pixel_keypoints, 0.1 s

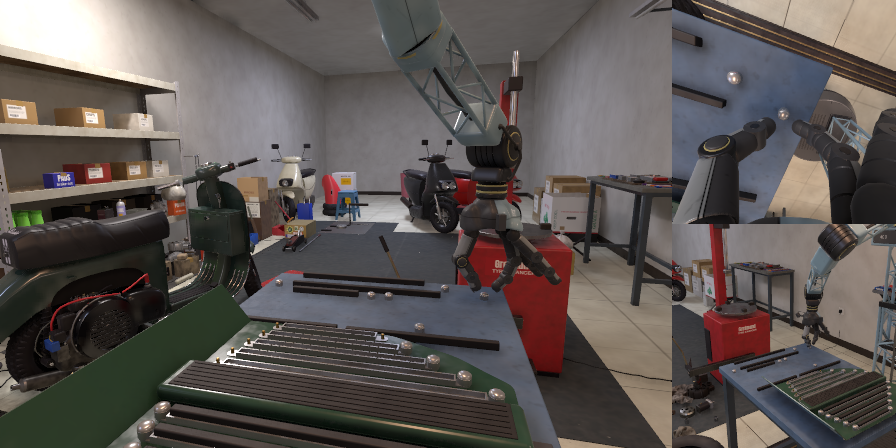R 317 120 844, 2 98 18, 100 -2 -1, 21, tips 0 -23 176, 30 123 159, 0 21 179, -30 125 157. Camera 1142, -2 -98 -18

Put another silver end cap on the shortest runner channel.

R649507511636590511658589511t500500500i500502498m500500500r500499500
